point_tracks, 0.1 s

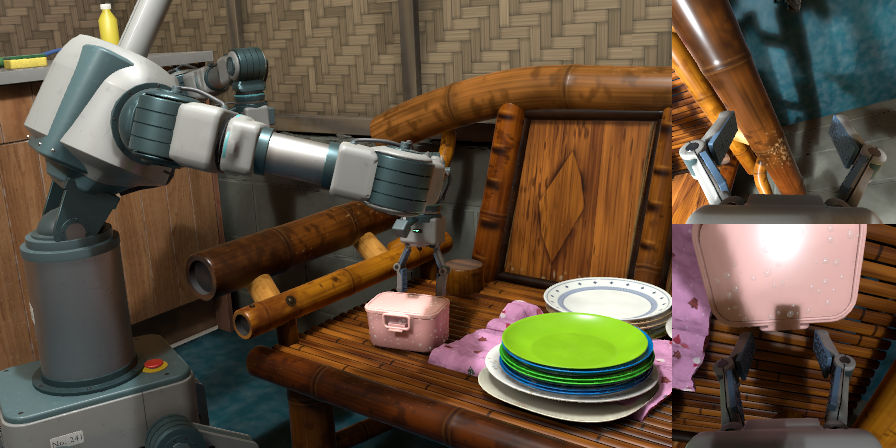R 159 119 1467, -2 99 10, -88 -6 47, 64. L -168 -115 1669, 7 97 25, -48 -19 86, 96. Base. Camera 577, -7 -97 -25
0: (422.1, 223.0, 1.455)
1: (441.7, 289.5, 1.448)
2: (399.4, 285.0, 1.487)
10: (250.2, 111.6, 1.638)
11: (245.2, 165.0, 1.718)
12: (266.8, 172.1, 1.619)
base: (0.000, 0.000, 0.000)

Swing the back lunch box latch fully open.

0: (419.8, 231.1, 1.452)
1: (440.1, 297.5, 1.447)
2: (397.6, 293.0, 1.485)
10: (250.3, 111.8, 1.638)
11: (245.3, 165.2, 1.718)
12: (266.9, 172.3, 1.619)
